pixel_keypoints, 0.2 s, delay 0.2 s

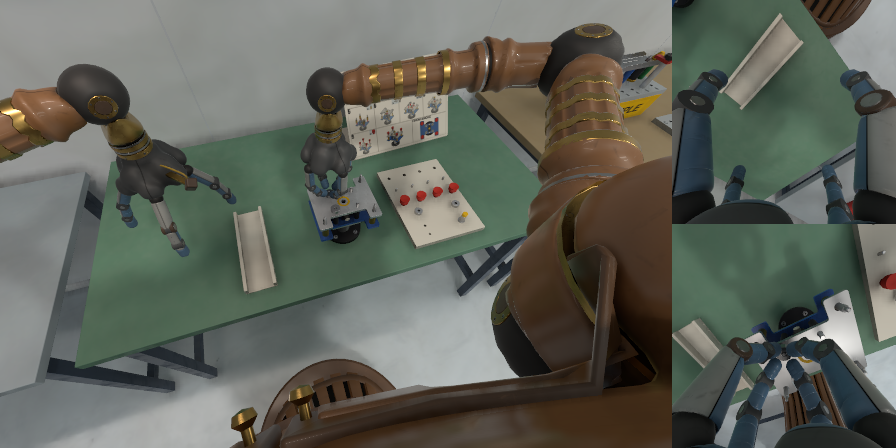R -18 -98 780, -1 55 83, 58 68 -45, 18, tips 0 -19 179, 19 0 179, 0 19 179, -18 0 179. L -354 -33 654, 0 55 83, 30 79 -53, 195, tips 0 110 179, 110 0 179, 0 -110 179, -109 0 179. Camera 771, 0 -55 -83

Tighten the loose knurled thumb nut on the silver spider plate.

R492400508488445501497451514t500500500i500500500m500499500r500500500 L319423501t500499500i499500500m500501500r500500500
